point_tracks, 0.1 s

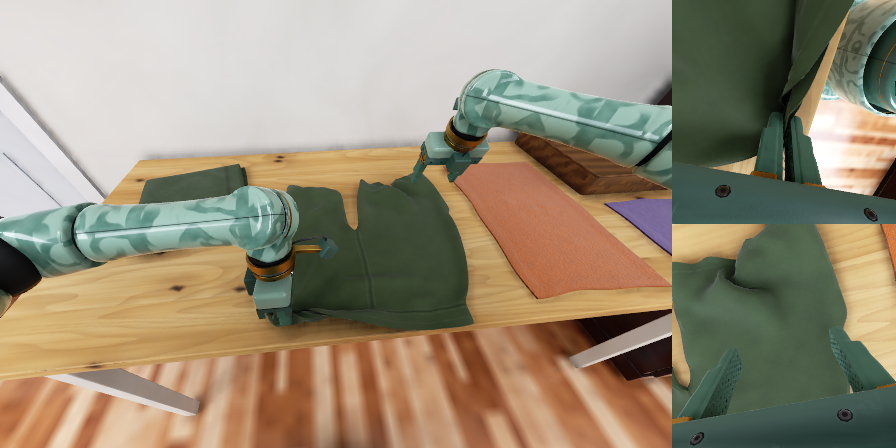R 231 -111 568, -4 41 91, 100 -4 6, 80. L -90 163 431, 3 82 57, 9 56 -82, 4. Base. Head -6 46. Camera 1235, 0 -70 -72
0: (458.7, 138.7, 0.459)
1: (412.2, 176.4, 0.565)
2: (453.3, 175.3, 0.571)
10: (273.4, 265.7, 0.363)
11: (284.3, 320.3, 0.421)
12: (285.4, 308.3, 0.441)
base: (0.000, 0.000, 0.000)
head: (-0.099, 0.799)

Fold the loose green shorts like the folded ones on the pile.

0: (458.9, 138.7, 0.458)
1: (412.3, 176.4, 0.565)
2: (453.4, 175.2, 0.571)
10: (277.7, 271.6, 0.355)
11: (288.4, 325.4, 0.415)
12: (289.1, 315.2, 0.431)
base: (0.010, 0.007, 0.000)
